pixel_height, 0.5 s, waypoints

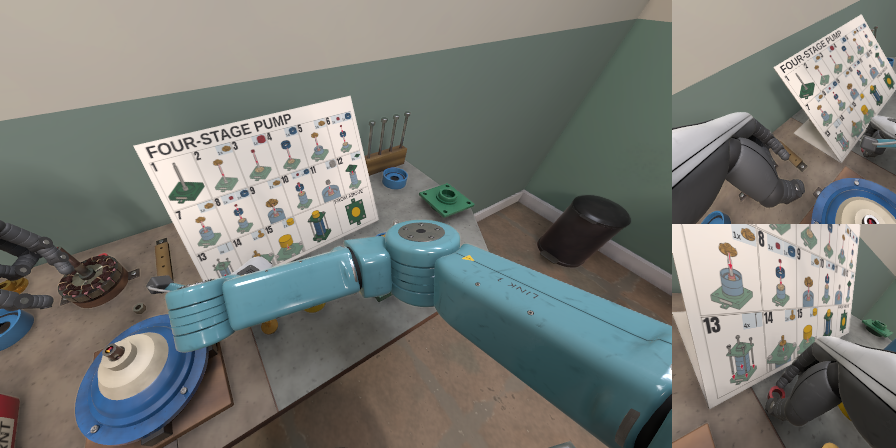R -174 465 267, -30 94 18, 51 0 86, 8, tips 16 30 124, 16 61 125, 7 44 68. L -357 279 170, 34 94 7, 20 0 -98, 19, tips 15 -23 124, 15 -70 125, 7 -43 74. Base. Camera 482, 0 72 70, 100 0 0

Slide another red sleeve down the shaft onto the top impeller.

R271269072500479500492t500506499i500495499m500501496 L050281202t500501500i500500500m500500500 B500500500
